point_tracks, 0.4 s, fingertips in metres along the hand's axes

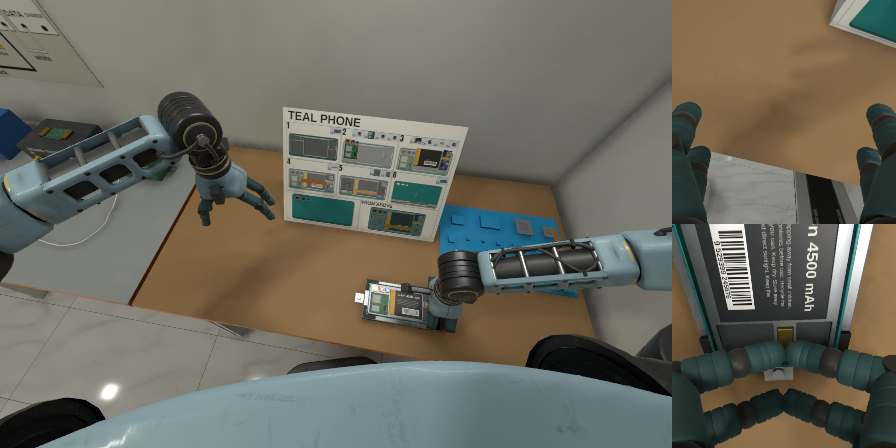R 242 199 643, 15 51 85, 18 -86 48, 0, tips 19 -7 109, 19 9 109, -19 6 108, -19 -7 108. L -206 -28 574, 0 51 86, 99 -10 6, 112, tips 19 66 131, 19 -66 131, -19 -66 131, -19 66 131. Base. Camera 666, 0 -52 -86
0: (447.0, 292.1, 0.541)
1: (437.0, 311.4, 0.638)
2: (437.1, 302.9, 0.647)
3 thumb: (0.019, -0.007, 0.109)
4 index: (0.019, 0.009, 0.109)
5 middle: (-0.019, 0.006, 0.108)
6 ring: (-0.019, -0.007, 0.108)
10: (216.4, 171.4, 0.471)
11: (269.0, 206.9, 0.578)
12: (205.8, 212.7, 0.570)
13 thumb: (0.019, 0.066, 0.131)
14 index: (0.019, -0.066, 0.131)
15 middle: (-0.019, -0.066, 0.131)
16 ring: (-0.019, 0.066, 0.131)
base: (0.000, 0.000, 0.000)

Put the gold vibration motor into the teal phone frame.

0: (446.5, 292.2, 0.542)
1: (436.8, 313.4, 0.636)
2: (436.8, 301.1, 0.651)
3 thumb: (0.019, -0.013, 0.110)
4 index: (0.019, 0.013, 0.109)
5 middle: (-0.019, 0.010, 0.109)
6 ring: (-0.019, -0.011, 0.108)
10: (216.3, 171.4, 0.471)
11: (268.9, 206.8, 0.578)
12: (205.7, 212.7, 0.570)
